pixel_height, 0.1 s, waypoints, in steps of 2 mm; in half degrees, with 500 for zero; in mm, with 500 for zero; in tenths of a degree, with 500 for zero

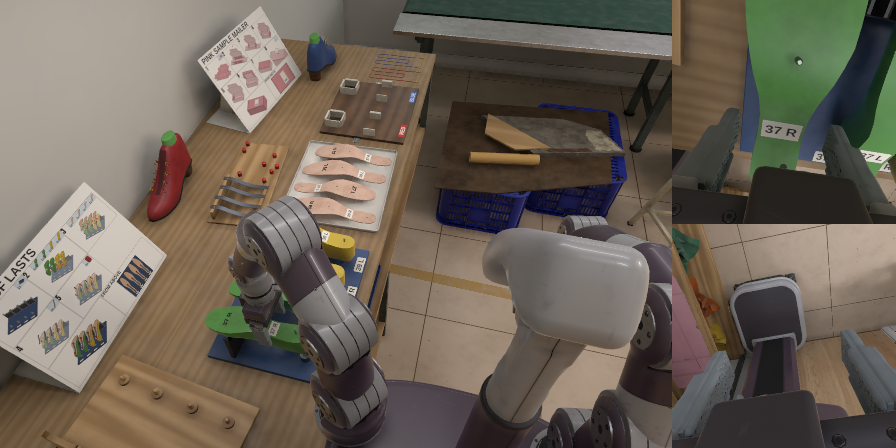R 369 836 501, 0 100 0, 96 0 -27, 94. L -186 958 553, 5 100 -1, 28 0 96, 74. Base. Camera 1946, -3 75 66, 100 4 0

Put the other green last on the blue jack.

R544309555 L264326485498499490500 B500500500
